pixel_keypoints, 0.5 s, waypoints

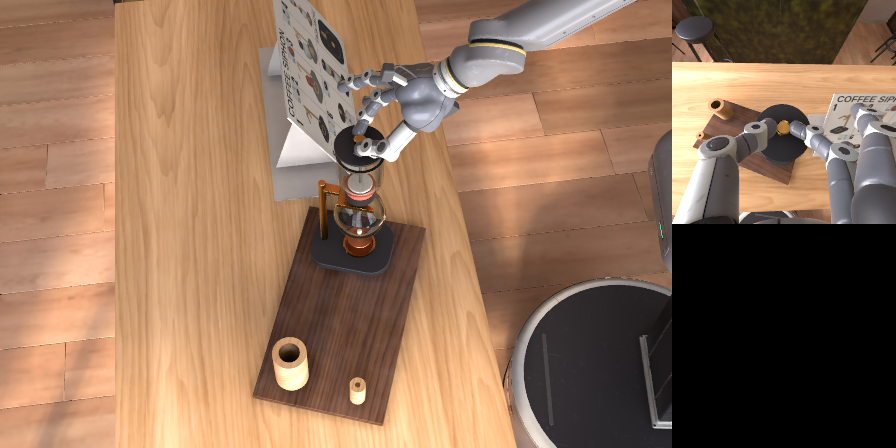R 47 -146 1610, -70 42 58, -7 -84 53, 16, tips 0 -22 175, 30 95 176, 0 17 177, -30 94 176. Camera 1648, -1 -54 -84

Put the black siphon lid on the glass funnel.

R581323509528384511526370506t500509497i500500500m500487495r500500500
